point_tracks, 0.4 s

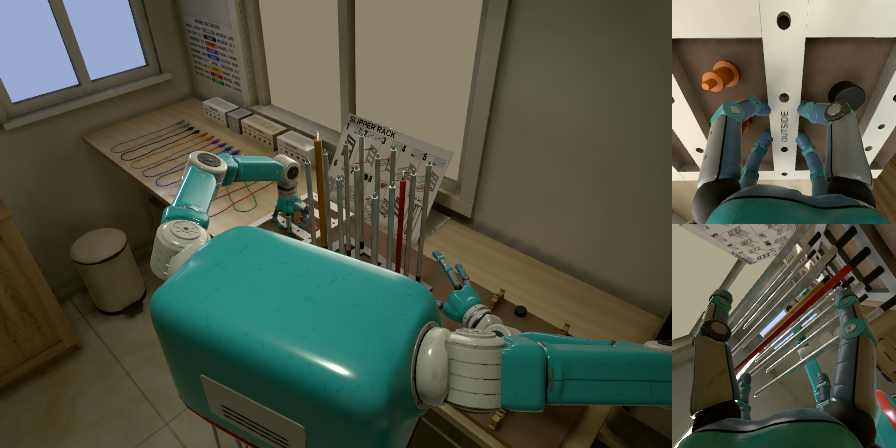R 223 125 1075, -49 -50 71, -87 32 -37, 126, tips 0 -73 123, 73 0 123, 0 73 123, -72 0 123. L -143 8 1511, 2 80 60, 0 60 -80, 38, tips 0 26 123, 26 0 122, 0 -26 123, -27 0 122. Base. Camera 946, -3 -80 -61
0: (469.8, 311.9, 0.990)
1: (458.1, 266.8, 1.102)
2: (407.0, 290.3, 1.048)
3: (0.000, -0.073, 0.123)
4: (0.073, 0.000, 0.123)
5: (0.000, 0.073, 0.123)
6: (-0.072, 0.000, 0.123)
10: (286.9, 194.3, 1.438)
11: (289.5, 231.3, 1.487)
12: (290.9, 220.2, 1.534)
13: (0.000, 0.026, 0.123)
14: (0.026, 0.000, 0.122)
15: (0.000, -0.026, 0.123)
16: (-0.027, 0.000, 0.122)
base: (0.000, 0.000, 0.000)

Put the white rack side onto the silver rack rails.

0: (477.9, 304.8, 1.001)
1: (466.3, 272.3, 1.124)
2: (421.7, 280.8, 1.075)
3: (0.000, -0.058, 0.123)
4: (0.058, 0.000, 0.123)
5: (0.000, 0.058, 0.123)
6: (-0.057, 0.000, 0.123)
10: (286.0, 187.5, 1.424)
11: (288.7, 223.7, 1.479)
12: (289.7, 215.5, 1.514)
13: (0.000, -0.003, 0.107)
14: (-0.006, 0.000, 0.102)
15: (-0.001, 0.012, 0.098)
16: (0.011, 0.000, 0.098)
